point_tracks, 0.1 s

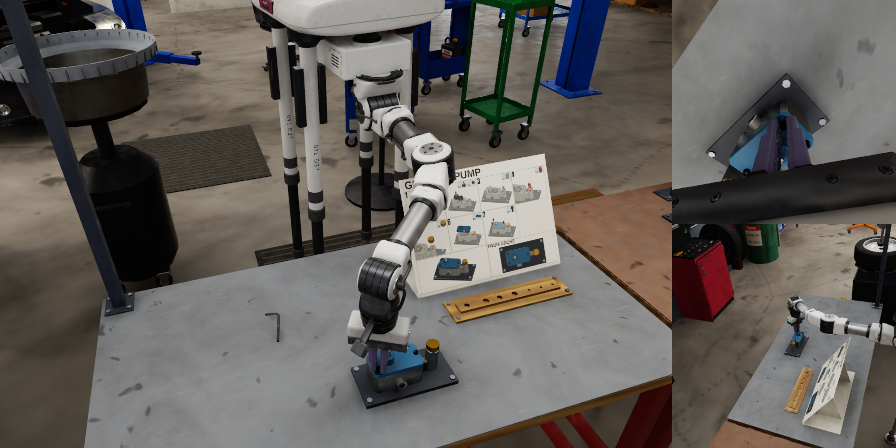R 84 281 1004, 4 83 56, -97 -10 22, 8. Base. Camera 872, -3 -83 -55
0: (378.2, 320.9, 0.937)
1: (384.6, 365.6, 1.001)
2: (370.5, 363.2, 1.007)
base: (0.000, 0.000, 0.000)

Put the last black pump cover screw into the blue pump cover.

0: (377.7, 320.8, 0.937)
1: (387.8, 366.1, 0.999)
2: (366.2, 362.5, 1.009)
